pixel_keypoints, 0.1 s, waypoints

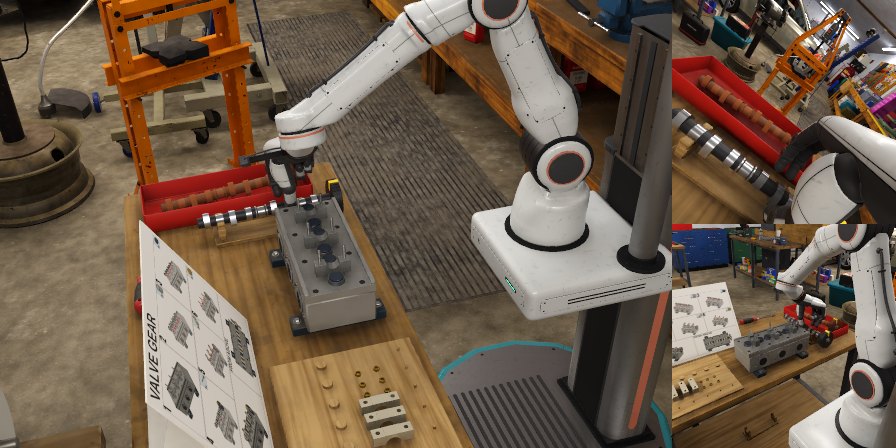R -109 -59 1667, 7 76 65, -31 -60 74, 49, tips 21 31 177, 33 101 178, 9 101 178, -14 57 94, -30 55 84. Base. Camera 958, -5 -83 -56

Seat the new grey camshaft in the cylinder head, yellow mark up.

R445402507454480507447456504t500500500i500500500m500500500r500500500l500500500 B500500500
